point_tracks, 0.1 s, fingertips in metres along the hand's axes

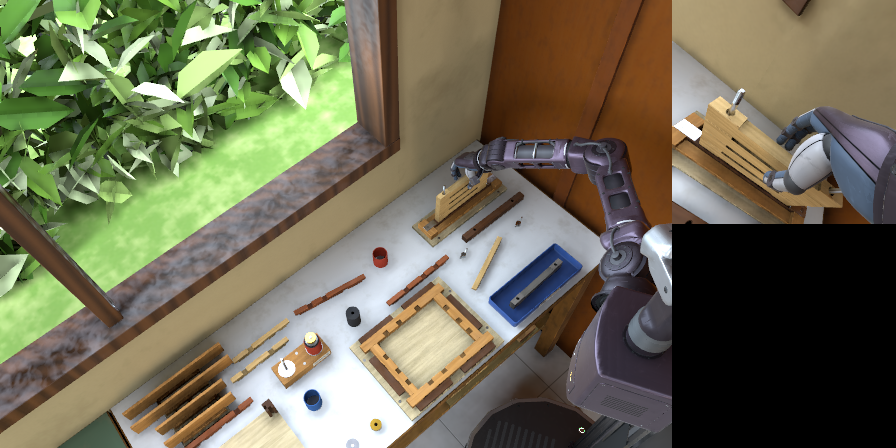R 355 -121 1726, 9 59 80, -61 -60 51, 35, tips 13 15 104, 19 63 105, 4 64 104, -8 34 55, -18 32 50. Base. Camera 2397, -10 -52 -85
0: (465.8, 150.2, 1.630)
1: (469.8, 185.3, 1.712)
2: (455.4, 174.0, 1.740)
3 thumb: (0.013, 0.015, 0.104)
4 index: (0.019, 0.063, 0.105)
5 middle: (0.004, 0.064, 0.104)
6 ring: (-0.008, 0.034, 0.055)
7 little: (-0.018, 0.032, 0.050)
base: (0.000, 0.000, 0.000)

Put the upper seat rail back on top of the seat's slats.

0: (466.4, 145.3, 1.612)
1: (470.4, 181.1, 1.694)
2: (455.8, 169.6, 1.723)
5 middle: (0.005, 0.063, 0.105)
7 little: (-0.018, 0.032, 0.049)
